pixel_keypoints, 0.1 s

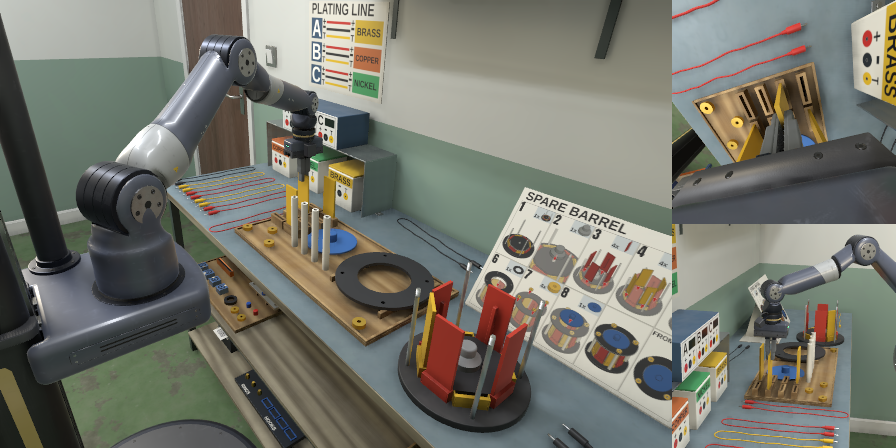R -100 -145 1301, -4 89 45, 79 -25 56, 5. Base. Camera 605, 4 -89 -45

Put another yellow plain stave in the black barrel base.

R467361493465419495469418491 B500500500
